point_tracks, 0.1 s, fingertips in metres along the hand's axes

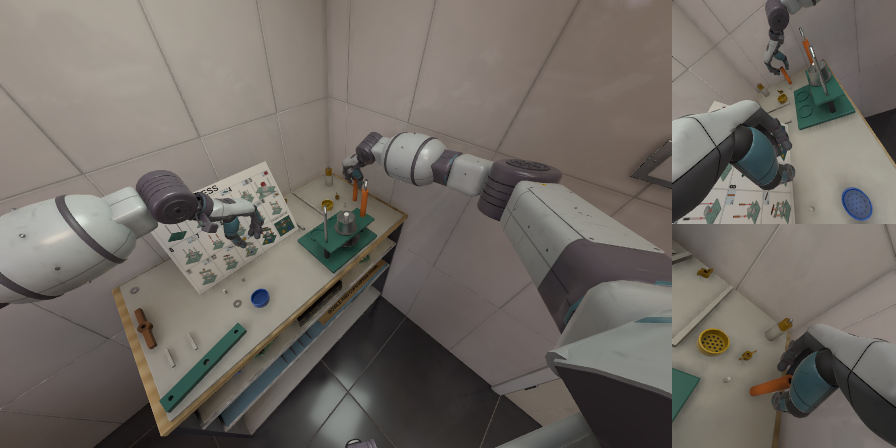R 89 -192 1020, 22 57 79, -55 -60 58, 38, tips 21 29 153, 33 87 154, 9 88 154. L -261 39 670, -1 70 71, -48 62 -62, 25, tips 22 -35 153, 34 -80 155, 9 -80 155. Base. Head -15 46. Camera 1539, 0 -70 -72
0: (350.3, 159.4, 0.925)
1: (358.5, 183.7, 1.003)
2: (350.8, 177.5, 1.037)
3 thumb: (0.021, 0.029, 0.153)
4 index: (0.033, 0.087, 0.154)
5 middle: (0.009, 0.088, 0.154)
10: (234.9, 205.5, 0.585)
11: (241.5, 241.2, 0.656)
12: (252.4, 231.4, 0.684)
13 thumb: (0.022, -0.035, 0.153)
14 index: (0.034, -0.080, 0.155)
15 middle: (0.009, -0.080, 0.155)
base: (0.000, 0.000, 0.000)
head: (-0.261, 0.798)

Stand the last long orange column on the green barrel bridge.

0: (350.3, 159.6, 0.926)
1: (358.4, 183.8, 1.004)
2: (350.9, 177.7, 1.037)
3 thumb: (0.021, 0.030, 0.153)
4 index: (0.034, 0.086, 0.154)
5 middle: (0.009, 0.087, 0.154)
10: (234.9, 205.6, 0.585)
11: (241.6, 241.3, 0.656)
12: (252.5, 231.5, 0.684)
13 thumb: (0.022, -0.036, 0.153)
15 middle: (0.009, -0.081, 0.155)
